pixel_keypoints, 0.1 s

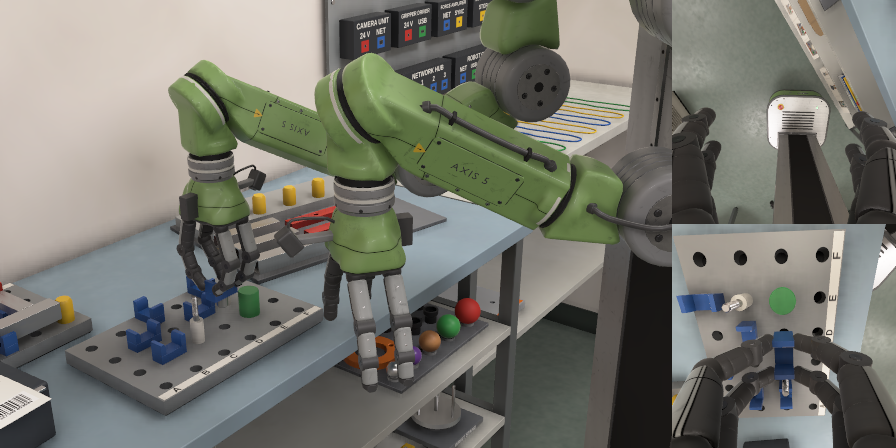R -158 75 1176, 2 93 37, 77 22 -59, 13, tips 18 -15 145, 18 14 146, -18 15 145, -18 -15 145. L 31 120 904, 2 93 38, -26 -36 90, 126, tips 18 74 147, 18 -74 147, -18 -74 147, -18 74 147. Base. Camera 606, -2 -93 -38

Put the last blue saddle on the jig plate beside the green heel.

R379481507380599503390604509t500531482i500458471m500459473r500542472 L527512500 B500500500
